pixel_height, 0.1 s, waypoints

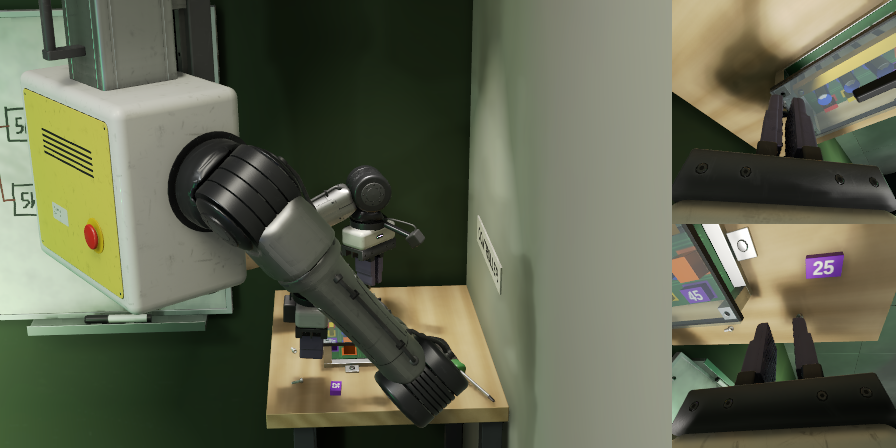R -58 818 1636, -5 98 18, -2 18 -98, 20. L 47 791 1871, 0 100 -1, -69 -1 -73, 8. Base. Camera 884, -1 34 94, 100 2 0

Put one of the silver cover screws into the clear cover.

R286356052481475492500 L368278087500501499492 B500500500
